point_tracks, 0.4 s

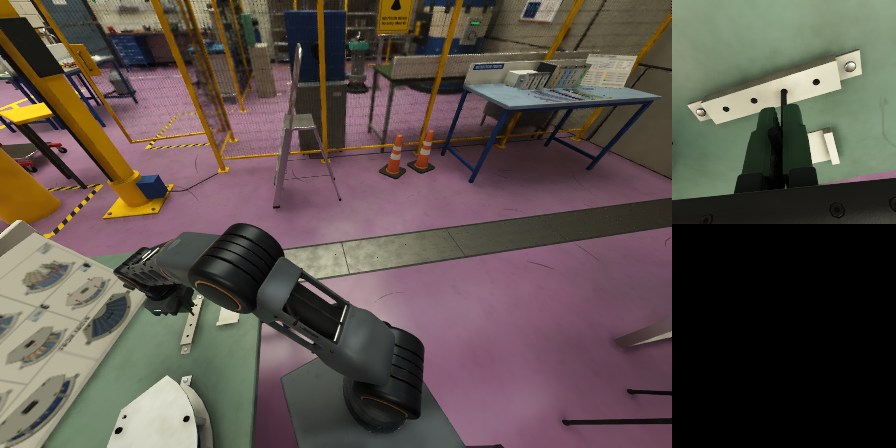R -421 230 624, 0 70 71, -2 -71 70, 4. Base. Camera 674, 0 -71 -71
0: (159.6, 283.3, 0.538)
1: (181.7, 309.7, 0.615)
2: (185.6, 301.2, 0.632)
base: (0.000, 0.000, 0.000)

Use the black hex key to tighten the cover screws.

0: (159.8, 283.3, 0.539)
1: (180.7, 312.5, 0.610)
2: (187.1, 298.7, 0.638)
